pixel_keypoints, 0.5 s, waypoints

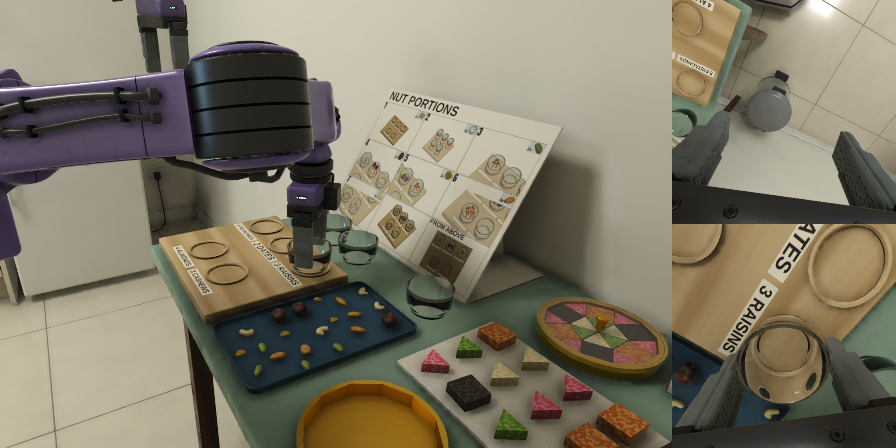R -42 41 790, -2 91 41, 22 -39 89, 73. L -327 -300 925, -3 91 41, -73 -29 61, 94. Base. Camera 413, 3 -91 -41

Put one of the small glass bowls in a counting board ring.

R474432500465559491482516508 L324165500 B500500500
